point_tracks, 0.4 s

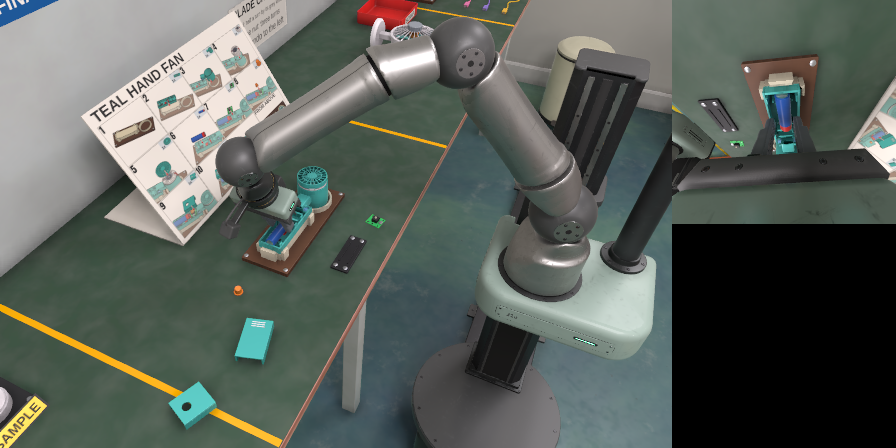R -106 -3 1030, 18 41 89, -90 -30 31, 26. Base. Camera 775, 0 -72 -69
0: (260.2, 192.1, 0.923)
1: (289.6, 224.9, 1.023)
2: (268.6, 217.7, 1.038)
base: (0.000, 0.000, 0.000)

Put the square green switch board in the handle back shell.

0: (298.9, 161.6, 0.937)
1: (319.9, 209.4, 1.024)
2: (295.3, 200.4, 1.042)
